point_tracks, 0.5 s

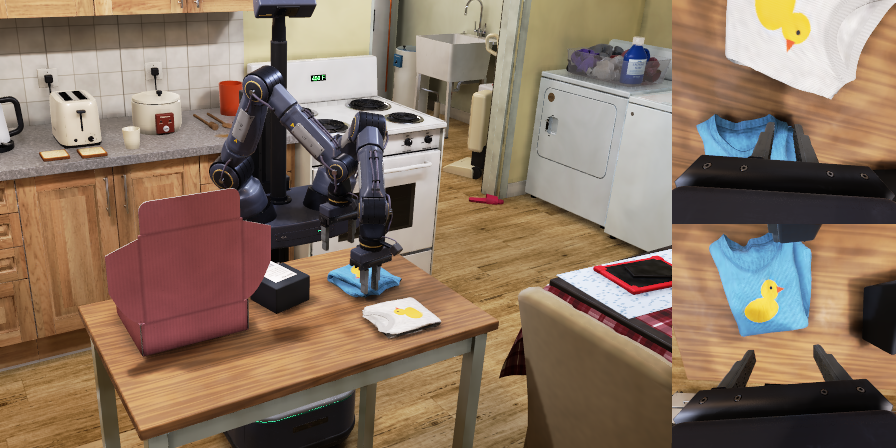R 7 51 2064, -3 92 39, -78 22 -58, 83. L 91 172 1958, -3 92 39, -78 22 -58, 27. Base. Camera 943, 3 -92 -38
0: (338.8, 202.0, 2.017)
1: (351.1, 236.8, 2.094)
2: (323.2, 245.2, 2.034)
10: (370.5, 246.0, 1.912)
11: (362.0, 288.4, 1.945)
12: (374.9, 283.8, 1.972)
base: (0.000, 0.000, 0.000)

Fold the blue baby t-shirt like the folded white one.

0: (338.8, 201.9, 2.017)
1: (351.1, 236.8, 2.094)
2: (323.2, 245.1, 2.034)
10: (370.5, 249.6, 1.917)
11: (363.3, 291.4, 1.952)
12: (373.4, 287.8, 1.973)
